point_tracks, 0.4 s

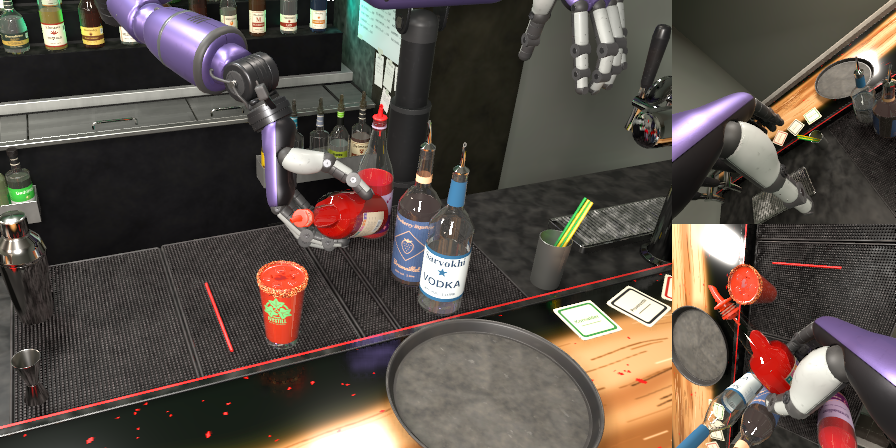R 28 -19 1328, 89 46 1, -44 86 26, 82, tips 26 29 218, 36 136 220, 6 140 220, -22 138 213, -48 132 191. L 454 -327 1373, -5 84 54, -38 -51 77, 168, tips 26 18 216, 37 -182 218, 7 -183 219, -22 -184 213, -49 -181 180. Camera 865, 5 -84 -54
0: (295.6, 186.1, 1.326)
1: (360.5, 191.2, 1.314)
2: (337.5, 235.3, 1.341)
3: (0.026, 0.029, 0.218)
4: (0.036, 0.136, 0.220)
5: (0.006, 0.140, 0.220)
6: (-0.022, 0.138, 0.213)
7: (-0.048, 0.132, 0.191)
10: (567.6, 6.1, 1.308)
11: (526.9, 50.9, 1.445)
12: (584.2, 80.8, 1.300)
13: (0.026, 0.018, 0.216)
14: (0.037, -0.182, 0.218)
15: (0.007, -0.183, 0.219)
16: (-0.022, -0.184, 0.213)
17: (-0.049, -0.181, 0.180)

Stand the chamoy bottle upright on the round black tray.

0: (295.2, 184.8, 1.324)
1: (358.3, 194.3, 1.314)
2: (338.1, 231.7, 1.335)
3: (0.028, 0.059, 0.213)
4: (0.036, 0.116, 0.217)
5: (0.007, 0.125, 0.217)
6: (-0.021, 0.134, 0.212)
10: (567.6, 5.7, 1.309)
11: (526.8, 50.6, 1.446)
12: (584.2, 80.3, 1.300)
